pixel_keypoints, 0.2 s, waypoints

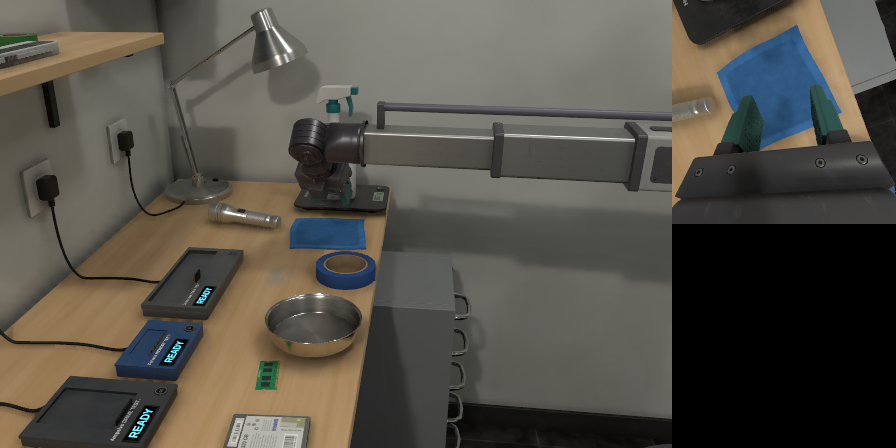R -7 -61 1325, 23 48 85, 93 14 -33, 52. Base. Camera 553, 0 -92 -38

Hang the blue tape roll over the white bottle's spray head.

R488411499484470491516477489
